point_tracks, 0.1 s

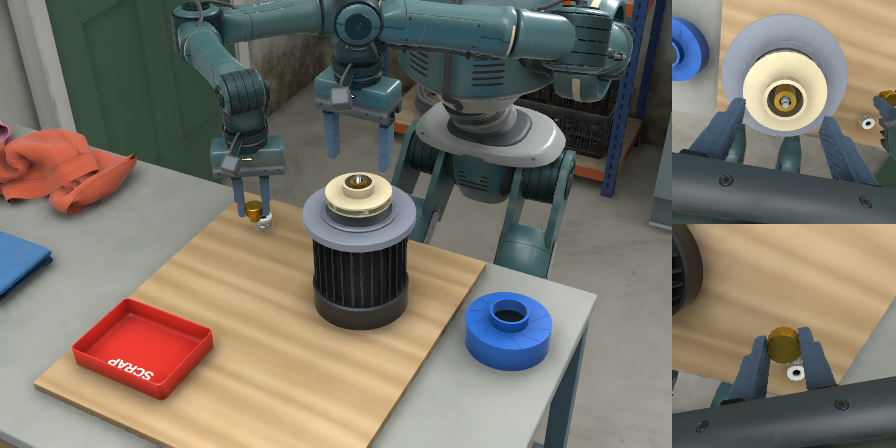R -133 -27 1409, 3 81 59, -100 6 -2, 28. L 33 -98 1243, 3 81 59, -88 -26 40, 70. Base. Camera 936, -3 -81 -59
0: (245.8, 142.3, 1.338)
1: (267.5, 205.4, 1.409)
2: (238.0, 207.1, 1.408)
10: (356.7, 77.7, 1.172)
11: (330.3, 146.8, 1.261)
12: (386.5, 161.4, 1.224)
base: (0.000, 0.000, 0.000)

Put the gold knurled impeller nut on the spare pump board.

0: (245.8, 167.0, 1.367)
1: (258.8, 228.2, 1.438)
2: (246.6, 228.6, 1.438)
10: (356.5, 77.6, 1.172)
11: (329.9, 146.7, 1.260)
12: (386.1, 161.3, 1.224)
